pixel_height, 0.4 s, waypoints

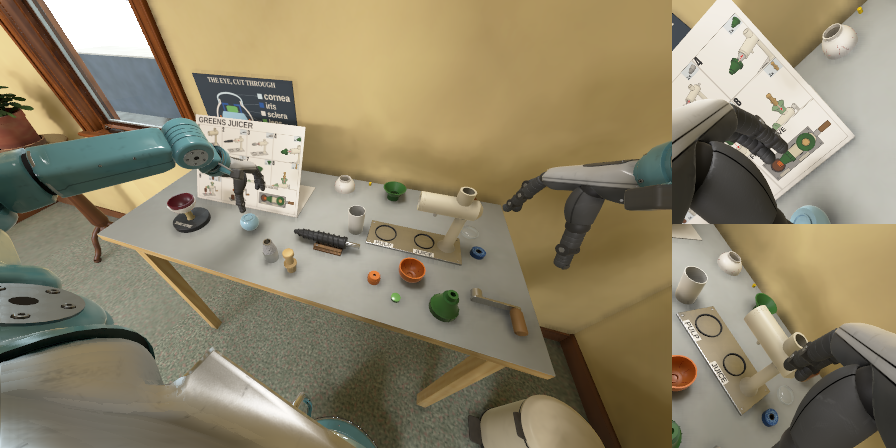R 309 250 243, 0 100 0, -3 0 100, 96, tips 15 -12 123, 21 106 124, 4 106 125. L -232 378 495, 0 100 0, -24 0 -97, 84, tips 15 3 124, 21 -96 125, 4 -97 125. Base. Camera 544, 0 70 72, 100 0 0

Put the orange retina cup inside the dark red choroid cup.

R534229295t500500500 L302204168499527499499t500500500i500499500m500499500
